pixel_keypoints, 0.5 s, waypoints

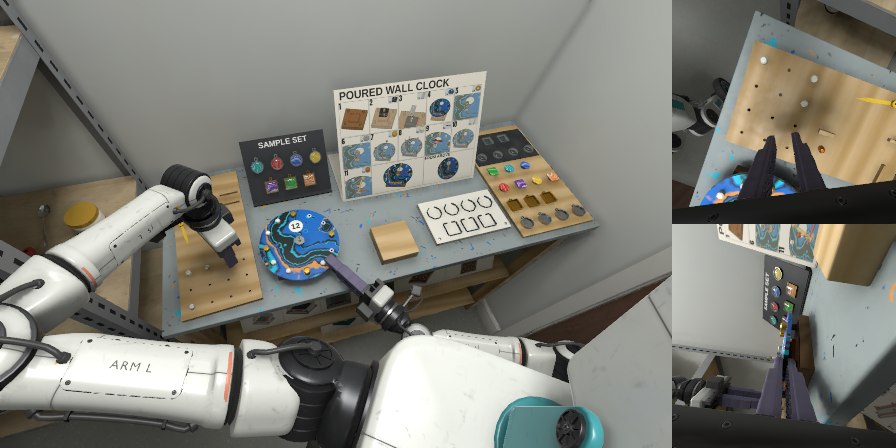R -12 92 769, -72 -61 34, -4 53 85, 6. L -252 76 732, -4 53 85, -72 -60 35, 24. Base. Camera 744, 4 -53 -85

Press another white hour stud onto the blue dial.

R531604501494552504494557496 L349511511363541509373558510 B500500500
